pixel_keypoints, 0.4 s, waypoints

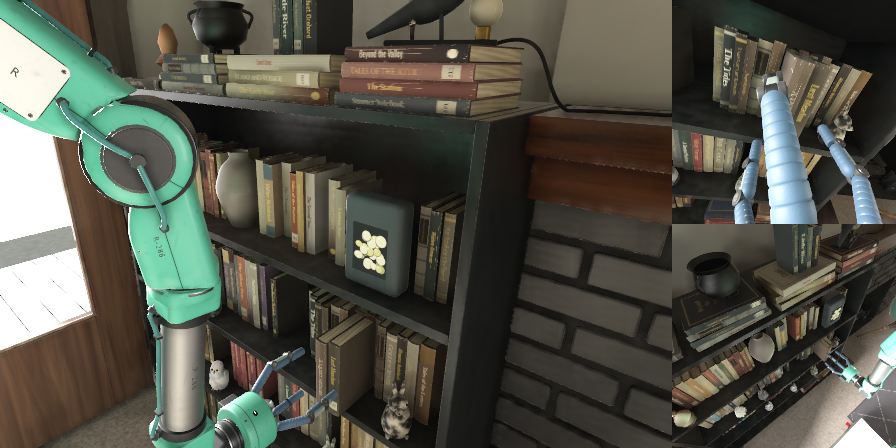R -52 327 884, 65 -22 73, 41 -70 -58, 110. Camera 715, 1 -93 -36

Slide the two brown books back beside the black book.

R448760535476738530501693533
